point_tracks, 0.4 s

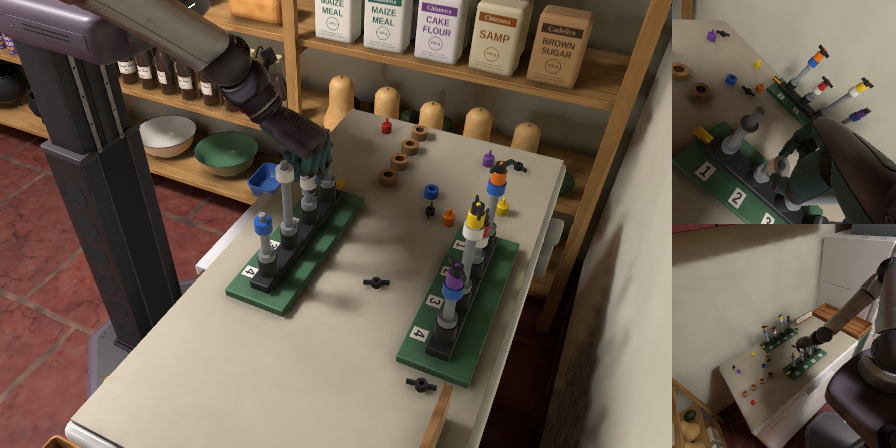R -46 -81 998, 3 75 66, 96 16 -22, 12, tips 15 27 124, 15 64 126, 7 45 62, -10 43 56, -22 42 51. Base. Camera 739, 0 -75 -66
0: (303.1, 113.3, 0.919)
1: (298.7, 174.0, 1.001)
2: (316.7, 176.6, 0.994)
3: (0.015, 0.027, 0.124)
4: (0.015, 0.064, 0.126)
5: (0.007, 0.045, 0.062)
6: (-0.010, 0.043, 0.056)
7: (-0.022, 0.042, 0.051)
base: (0.000, 0.000, 0.000)

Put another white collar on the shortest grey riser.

0: (303.2, 119.4, 0.926)
1: (297.3, 179.0, 1.009)
2: (318.2, 182.1, 1.000)
3: (0.015, 0.023, 0.124)
4: (0.015, 0.069, 0.126)
6: (-0.011, 0.043, 0.056)
